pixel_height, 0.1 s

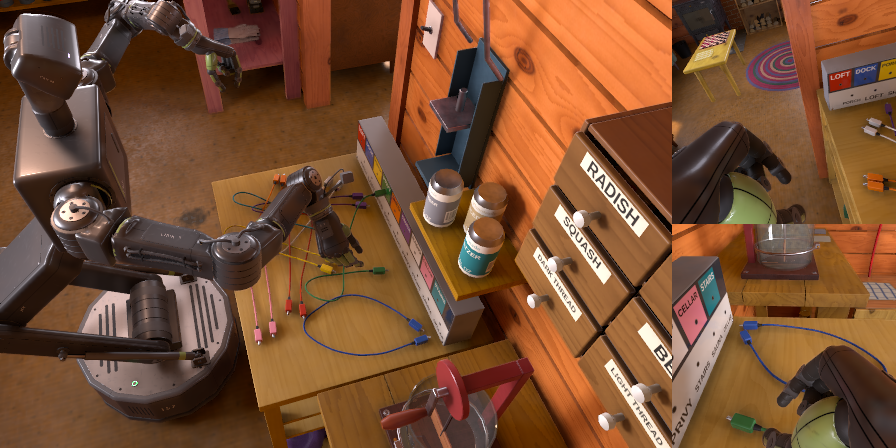R 65 1057 743, 59 81 2, 3 0 -100, 12, tips 15 28 124, 15 66 125, 7 43 74, -10 40 66, -21 40 59. L -273 879 1168, 18 93 -32, -87 0 -50, 12, tips 15 -27 125, 15 -65 125, 6 -44 74, -10 -40 66, -21 -39 59. Base. Camera 1125, 1 78 62, 100 -1 0

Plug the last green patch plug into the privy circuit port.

R360256064500500500501t499500500i499500500m500500500r500500500l500500500 L229084246500500500501t500500500i500499500m500500500l500500500 B500500500
